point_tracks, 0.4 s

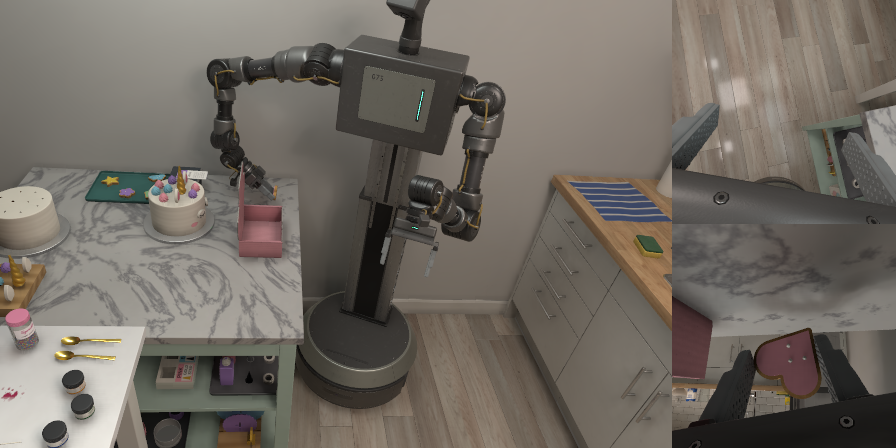R -250 -118 1956, 68 66 32, -3 -42 91, 53. L 184 112 1336, -25 96 8, -94 -26 20, 110. Base. Camera 1953, 10 -80 -59
0: (248.5, 171.6, 1.917)
1: (270.2, 196.4, 1.922)
2: (271.8, 189.6, 1.989)
10: (415.9, 221.7, 1.327)
11: (380.5, 258.2, 1.349)
12: (427.8, 271.9, 1.323)
base: (0.000, 0.000, 0.000)

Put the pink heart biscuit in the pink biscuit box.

0: (254.3, 164.4, 1.900)
1: (276.2, 188.8, 1.896)
2: (272.2, 189.2, 1.963)
10: (416.0, 221.7, 1.327)
11: (380.6, 258.2, 1.349)
12: (427.9, 271.9, 1.324)
